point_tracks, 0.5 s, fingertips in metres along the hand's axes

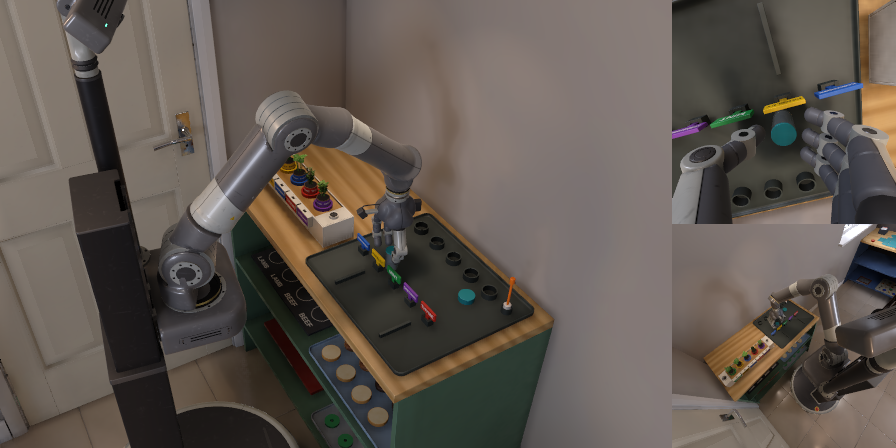R 150 62 1900, -1 76 65, -20 -64 74, 49, tips 0 -37 176, 30 35 178, 0 35 178, -30 36 178. Base. Camera 1309, 0 -78 -62
0: (394.7, 211.6, 1.821)
1: (395.1, 255.2, 1.874)
2: (388.3, 237.8, 1.926)
3 thumb: (0.000, -0.037, 0.176)
4 index: (0.030, 0.035, 0.178)
5 middle: (0.000, 0.035, 0.178)
6 ring: (-0.030, 0.036, 0.178)
base: (0.000, 0.000, 0.000)

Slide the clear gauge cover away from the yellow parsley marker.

0: (394.4, 213.8, 1.827)
1: (394.8, 256.8, 1.881)
2: (388.3, 240.1, 1.930)
3 thumb: (0.000, -0.034, 0.176)
4 index: (0.030, 0.031, 0.178)
5 middle: (0.000, 0.031, 0.178)
6 ring: (-0.030, 0.032, 0.178)
